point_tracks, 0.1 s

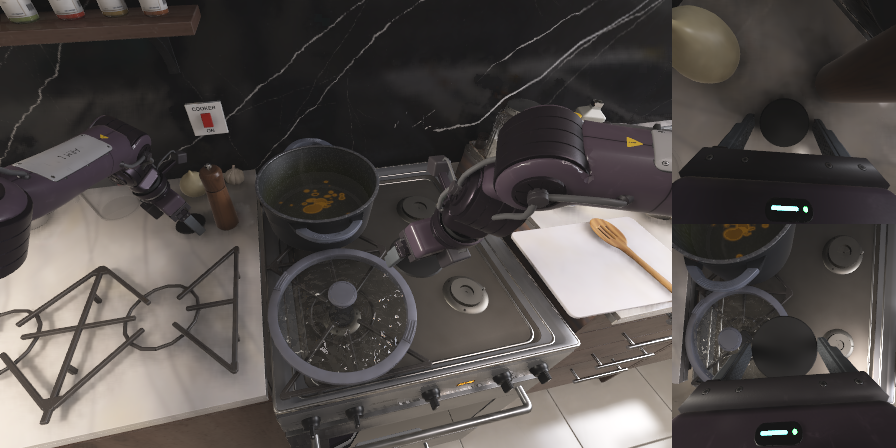R 142 48 550, -15 36 92, 94 -24 24, 94. L -365 -7 788, 18 52 84, 77 46 -45, 84. Base. Head 0 46. Camera 1487, 0 -69 -72
0: (450.4, 227.2, 0.440)
1: (387.3, 259.9, 0.537)
2: (445.3, 242.6, 0.564)
10: (156.0, 190.8, 0.688)
11: (199.6, 229.8, 0.765)
12: (176.2, 210.9, 0.812)
base: (0.000, 0.000, 0.000)
head: (0.001, 0.798)

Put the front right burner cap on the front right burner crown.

0: (450.7, 226.9, 0.439)
1: (391.1, 258.6, 0.538)
2: (442.1, 243.4, 0.562)
10: (156.1, 191.0, 0.688)
11: (196.4, 227.4, 0.771)
12: (179.1, 213.4, 0.805)
